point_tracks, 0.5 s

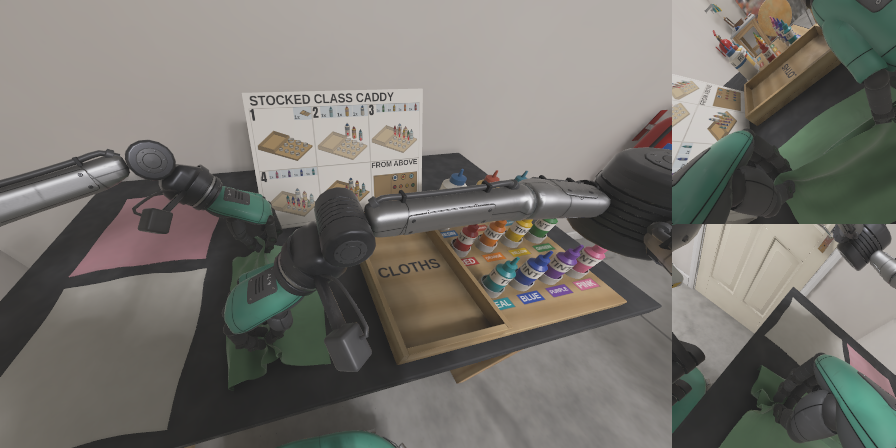R -99 165 327, -4 72 69, -97 13 -18, 0, tips 16 43 122, 21 57 125, 4 54 124, -12 52 121, -28 54 109. L -149 45 448, -2 72 70, -96 17 -21, 0, tips 16 -43 123, 21 -57 125, 4 -56 125, -12 -51 122, -27 -54 109. Base. Head -9 31. Camera 399, 3 -72 -69
0: (247.7, 295.6, 0.244)
1: (273.9, 334.9, 0.329)
2: (259.8, 338.0, 0.325)
3: (0.016, 0.043, 0.122)
4: (0.021, 0.057, 0.125)
5: (0.004, 0.054, 0.124)
6: (-0.012, 0.052, 0.121)
7: (-0.028, 0.054, 0.109)
10: (244.8, 198.1, 0.364)
11: (255.1, 246.7, 0.446)
12: (265.4, 244.8, 0.450)
13: (0.016, -0.043, 0.123)
14: (0.021, -0.057, 0.125)
15: (0.004, -0.056, 0.125)
16: (-0.012, -0.051, 0.122)
17: (-0.027, -0.054, 0.109)
base: (0.000, 0.000, 0.000)
head: (-0.152, 0.549)

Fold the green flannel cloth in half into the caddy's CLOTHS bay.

0: (242.2, 266.3, 0.208)
1: (273.3, 318.7, 0.294)
2: (257.0, 322.0, 0.290)
3: (0.016, 0.052, 0.118)
4: (0.021, 0.049, 0.122)
5: (0.004, 0.054, 0.123)
6: (-0.012, 0.053, 0.121)
10: (247.1, 166.9, 0.327)
11: (257.5, 226.0, 0.409)
12: (268.8, 224.2, 0.413)
13: (0.017, -0.054, 0.118)
14: (0.020, -0.048, 0.122)
15: (0.004, -0.053, 0.124)
17: (-0.027, -0.055, 0.109)
